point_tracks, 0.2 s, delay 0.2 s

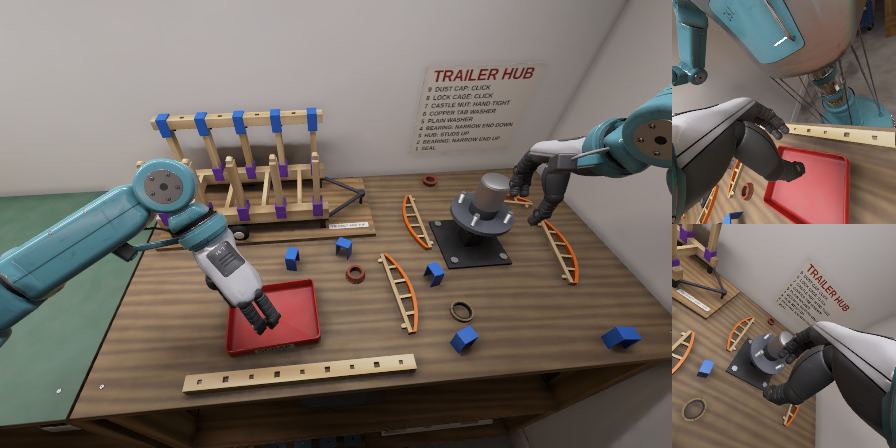R 304 -33 477, 0 70 72, 6 -72 70, 50, tips 15 14 124, 21 79 126, 4 79 125. L -140 140 472, 0 70 72, -80 -43 42, 51, tips 15 -14 124, 21 -80 126, 4 -80 125. Base. Head 3 46. Camera 560, 0 -70 -72
0: (567.5, 133.4, 0.391)
1: (534.8, 217.5, 0.453)
2: (517.8, 188.1, 0.501)
3: (0.015, 0.014, 0.124)
4: (0.021, 0.079, 0.126)
5: (0.004, 0.079, 0.125)
10: (226.2, 266.7, 0.386)
11: (231.3, 299.8, 0.487)
12: (261.9, 324.9, 0.457)
13: (0.015, -0.014, 0.124)
14: (0.021, -0.080, 0.126)
15: (0.004, -0.080, 0.125)
base: (0.000, 0.000, 0.000)
head: (0.051, 0.800)

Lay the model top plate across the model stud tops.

0: (567.7, 133.5, 0.391)
1: (534.9, 217.5, 0.453)
2: (517.8, 188.2, 0.501)
5: (0.005, 0.079, 0.125)
10: (272.9, 305.0, 0.384)
11: (279.8, 323.0, 0.494)
12: (289.0, 366.0, 0.446)
13: (0.016, -0.013, 0.124)
